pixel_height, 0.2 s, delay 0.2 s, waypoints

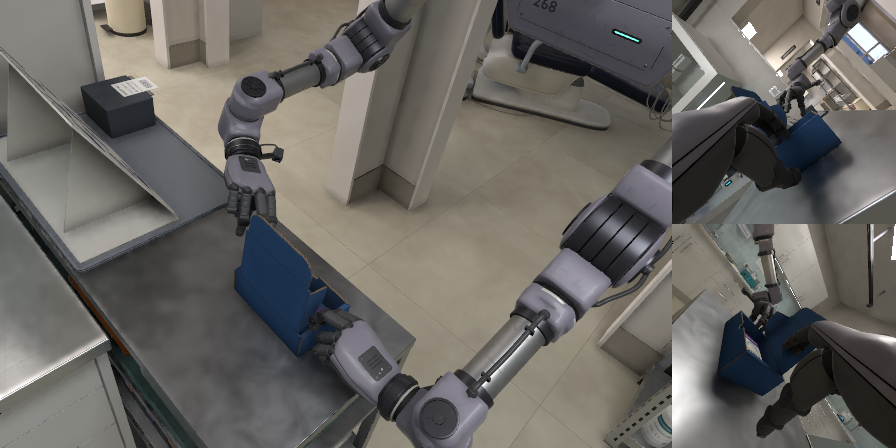R -56 617 605, -5 79 -61, 42 -54 -73, 96, tips 15 -12 123, 26 105 124, 5 106 125, -11 40 66, -27 38 59. L 83 654 433, -54 68 50, 44 73 -52, 44, tips 15 -17 125, 23 -76 125, 5 -76 125, -11 -40 66, -27 -38 59. Base. Camera 697, 10 68 73, 99 -15 0

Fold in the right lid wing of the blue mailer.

R259237077499500501500t500500500i500501500m500500500r500500500l500500500 L329345028497499496485t500500500i498523495m500514497r500500500l500500499 B500501500
